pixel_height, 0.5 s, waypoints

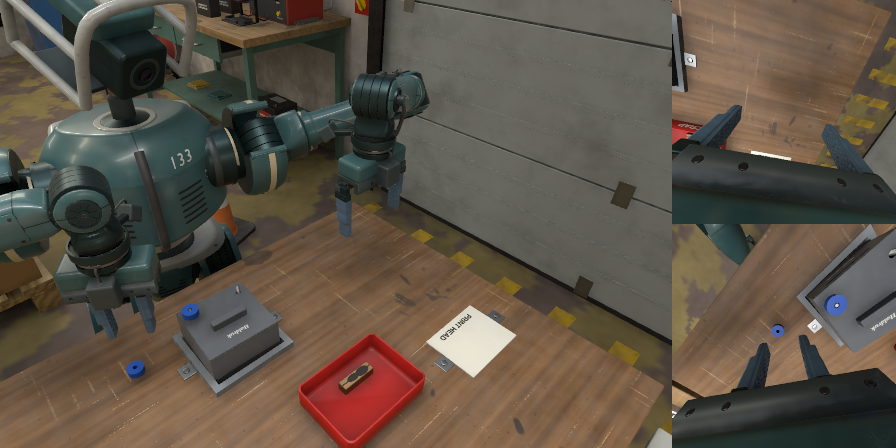R -286 488 432, 0 100 1, 98 0 19, 40. L 59 451 648, 1 100 1, 73 -1 69, 110. Base. Camera 586, 0 59 81, 100 0 0

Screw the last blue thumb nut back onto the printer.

R125346063500370499500 L369213135
